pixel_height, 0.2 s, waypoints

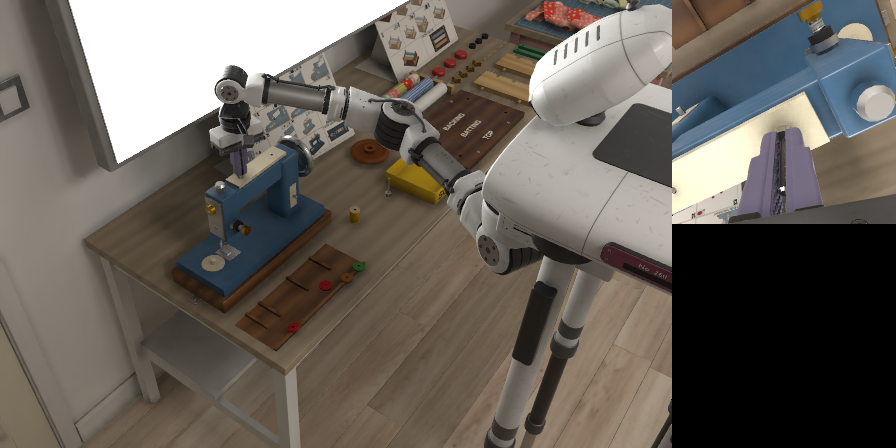R -220 986 1300, -1 100 0, -79 0 -61, 5. Base. Camera 1266, 0 66 75, 100 0 0

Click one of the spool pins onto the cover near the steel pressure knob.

R239169278499500499495 B500500500
